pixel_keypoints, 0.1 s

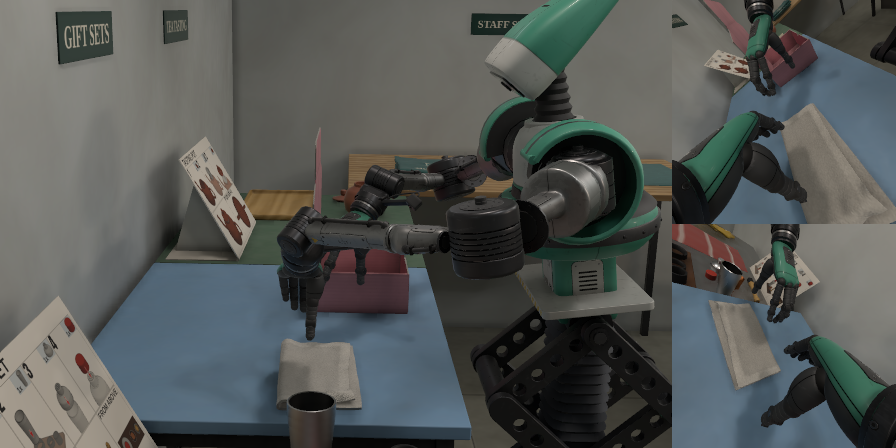R 9 109 1742, -13 99 12, -71 -1 -70, 96, tips 15 -10 124, 21 103 125, 4 105 125, -13 106 122, -27 100 104. L -45 164 1555, -2 95 31, 3 31 -95, 96, tips 15 10 124, 21 -103 125, 4 -105 126, -13 -105 122, -28 -101 104. Base. Camera 644, 2 -97 -23

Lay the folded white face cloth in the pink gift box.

R511491500520580496486584504t500515501i500489500m500488500r500488500l500489505 L475551507475665512475632500t500485501i500509500m500511500r500512500l500508503 B500500500
